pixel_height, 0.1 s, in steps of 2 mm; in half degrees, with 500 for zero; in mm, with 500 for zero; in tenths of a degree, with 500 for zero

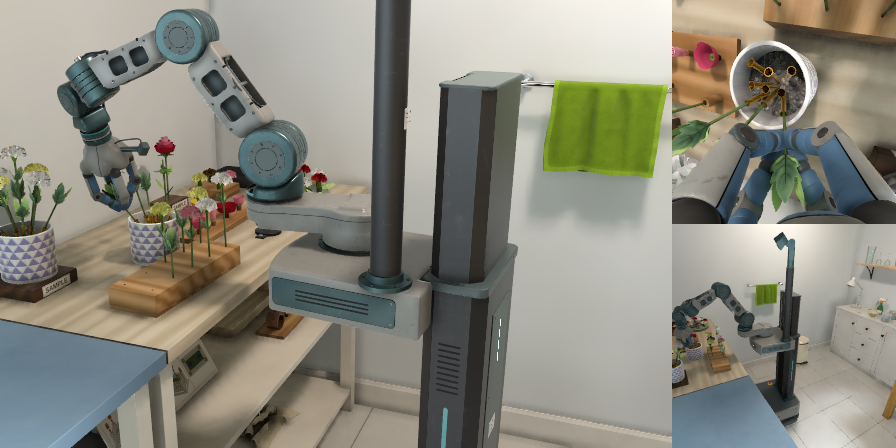R -471 443 1509, 14 94 30, -82 28 -50, 0, tips 0 -6 156, 8 0 156, 0 10 158, -8 0 157. Base. Camera 1385, 0 31 95, 100 -1 0

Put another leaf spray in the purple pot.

R123205466500500500500t500522485i467503474m500457461r534503473 B500500500
